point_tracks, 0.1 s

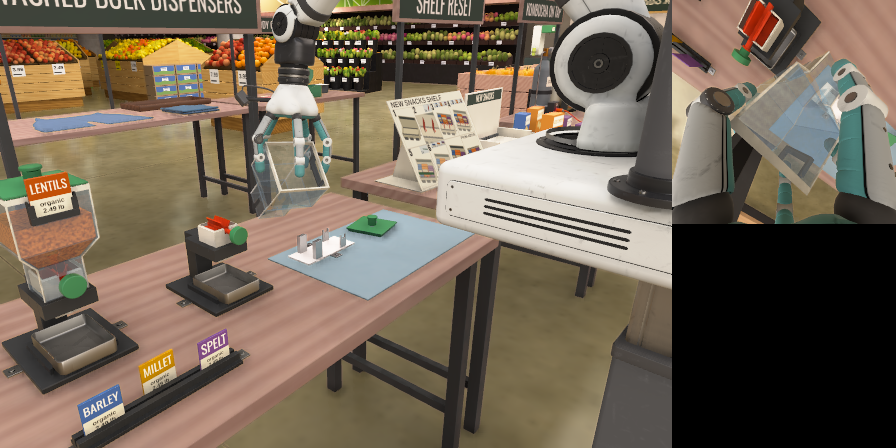R -90 -120 955, -6 97 25, 83 -9 55, 113, tips 0 -63 150, 86 -28 147, 38 54 150, -37 54 150, -86 -28 147. Base. Camera 480, -1 -93 -36
0: (291.8, 99.3, 0.925)
1: (258.4, 162.7, 0.918)
2: (317.9, 161.4, 0.992)
3: (0.000, -0.063, 0.150)
4: (0.086, -0.028, 0.147)
5: (0.038, 0.054, 0.150)
6: (-0.037, 0.054, 0.150)
7: (-0.086, -0.028, 0.147)
base: (0.000, 0.000, 0.000)

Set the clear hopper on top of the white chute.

0: (288.2, 95.5, 0.925)
1: (253.1, 156.0, 0.922)
2: (309.9, 160.6, 0.975)
3: (0.000, -0.048, 0.149)
4: (0.085, -0.028, 0.147)
5: (0.035, 0.046, 0.150)
6: (-0.032, 0.042, 0.150)
7: (-0.086, -0.027, 0.147)
